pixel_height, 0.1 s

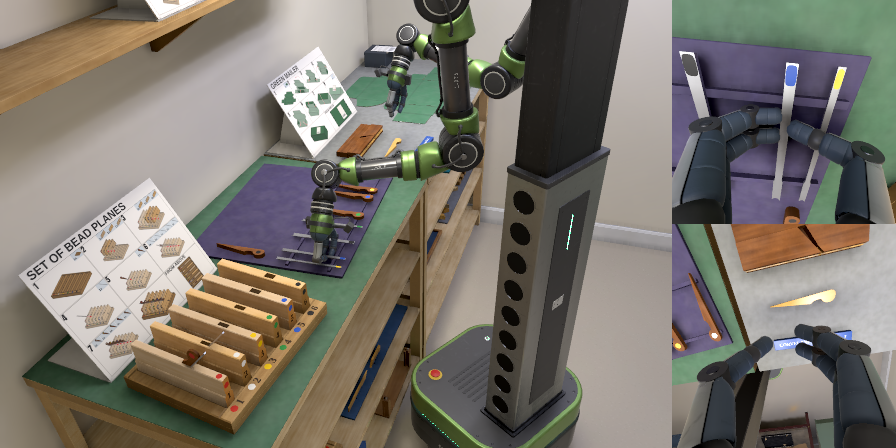R 136 799 1863, -11 99 6, 49 0 87, 24, tips 0 -21 145, 12 20 146, -12 20 146. L -101 965 1277, 1 100 3, -33 3 -94, 4, tips 0 11 127, 12 -9 130, -12 -9 130. Base. Camera 972, -4 55 83, 100 8 0

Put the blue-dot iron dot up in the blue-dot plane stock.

R393109173500500500501t500500500i500500500m500500500 L325258008500500500496t500491495i500507495m500508495 B500500500
